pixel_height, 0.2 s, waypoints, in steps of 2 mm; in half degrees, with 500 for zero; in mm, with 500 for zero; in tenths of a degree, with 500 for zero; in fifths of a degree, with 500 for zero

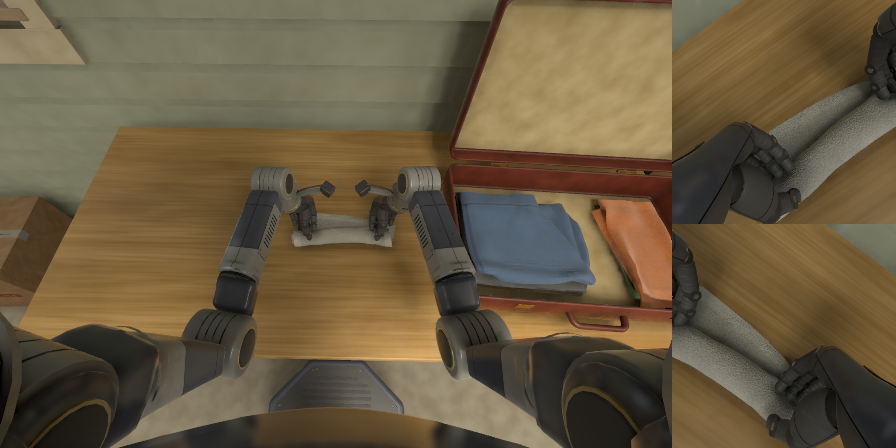R 105 723 393, -15 90 -42, -10 41 91, 26, tips 15 27 124, 21 68 126, 4 67 126, -12 68 122, -28 70 109. L -68 724 393, 14 90 -41, -11 -40 -91, 20, tips 15 -29 125, 21 -64 125, 4 -64 125, -13 -65 122, -28 -67 110. Base. Head 1 60. Camera 1561, 0 87 50, 100 0 0

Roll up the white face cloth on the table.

R375230418505500499505t500498500i500502499m500503500r500502500l500501500 L309230418505500500503t500500500i500498500m500499500r500499500l500499500 B500500500 E500499
